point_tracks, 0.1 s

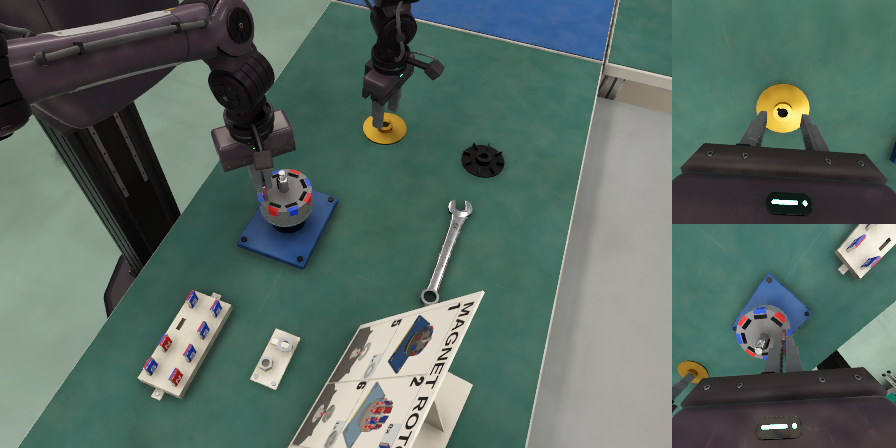R -118 -68 869, 2 57 82, -92 33 -21, 4. L 100 -221 1085, 1 57 82, -57 68 -46, 48. Base. Camera 812, -1 -57 -82
0: (250.6, 127.7, 0.770)
1: (268.5, 178.5, 0.872)
2: (254.2, 183.2, 0.867)
10: (388.8, 64.2, 0.986)
11: (375.6, 122.7, 1.069)
12: (393.6, 103.0, 1.101)
base: (0.000, 0.000, 0.000)

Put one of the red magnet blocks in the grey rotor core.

0: (250.8, 129.1, 0.772)
1: (267.4, 180.1, 0.873)
2: (255.4, 184.0, 0.868)
10: (388.6, 64.2, 0.986)
11: (375.5, 122.8, 1.069)
12: (393.5, 103.0, 1.100)
